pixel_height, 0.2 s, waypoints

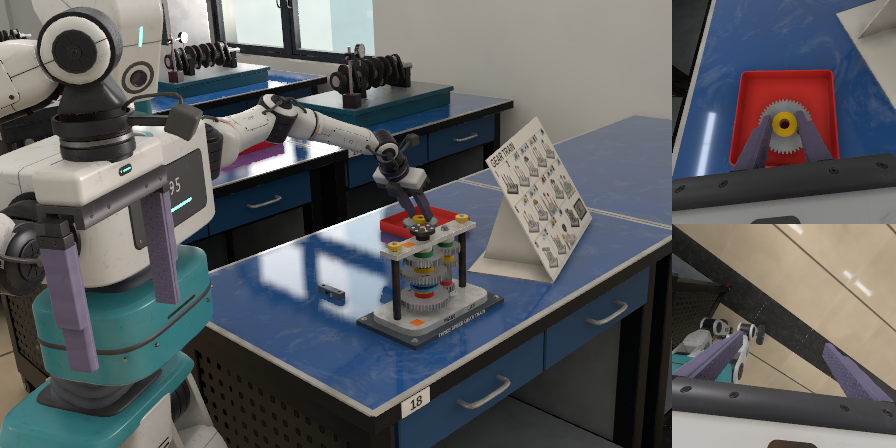R -219 333 676, 0 100 0, -34 0 -94, 128. L 173 682 1909, 36 82 44, 78 0 -63, 40. Base. Camera 731, -2 34 94, 100 6 0

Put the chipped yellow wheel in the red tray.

R126321398 L419216040500500500489 B500500500
